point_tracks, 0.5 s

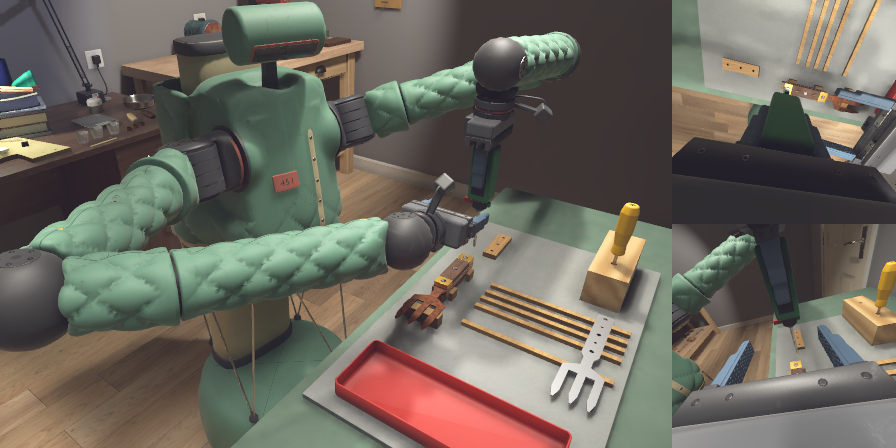R 223 -23 933, 58 -24 78, 81 29 -52, 90. L 281 -90 966, 1 87 49, -59 40 -70, 42. Camera 625, 0 -87 -49
0: (427.7, 226.1, 0.839)
1: (429.5, 202.5, 0.961)
2: (485.2, 218.9, 0.904)
10: (491.4, 114.1, 0.907)
11: (475.9, 181.2, 0.945)
12: (488.6, 170.2, 0.988)

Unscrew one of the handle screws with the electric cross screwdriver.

0: (427.7, 225.9, 0.840)
1: (429.6, 202.3, 0.961)
2: (485.2, 218.8, 0.904)
10: (483.6, 114.4, 0.906)
11: (469.3, 180.6, 0.947)
12: (480.2, 171.5, 0.983)
